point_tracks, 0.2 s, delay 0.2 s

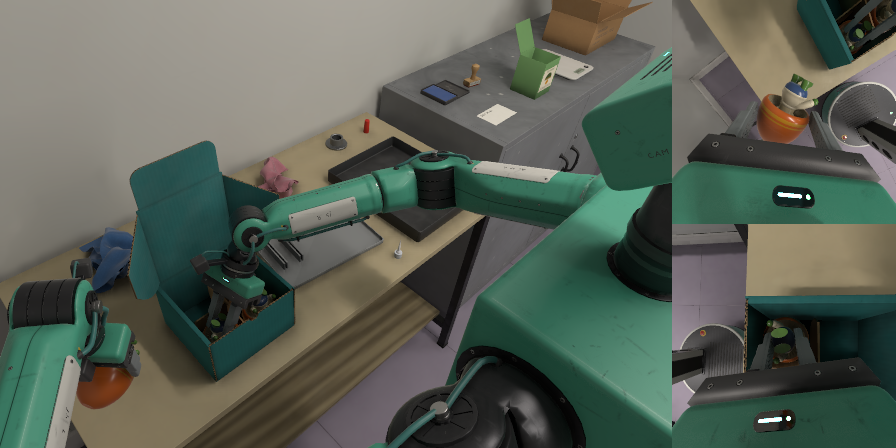R -226 197 970, -32 91 27, -81 -41 41, 30. L -346 213 748, -10 55 83, 99 7 8, 76. Base. Camera 906, 4 -74 -68
0: (235.6, 270.2, 0.938)
1: (228.3, 331.0, 0.960)
2: (209.9, 318.3, 0.980)
10: (78.6, 336.8, 0.648)
11: (137.2, 367.0, 0.751)
12: (71.3, 363.8, 0.744)
base: (0.000, 0.000, 0.000)

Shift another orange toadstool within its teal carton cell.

0: (238.0, 266.4, 0.943)
1: (228.8, 325.7, 0.968)
2: (213.9, 315.5, 0.984)
10: (78.6, 336.8, 0.648)
11: (134.5, 366.8, 0.751)
12: (74.0, 363.9, 0.744)
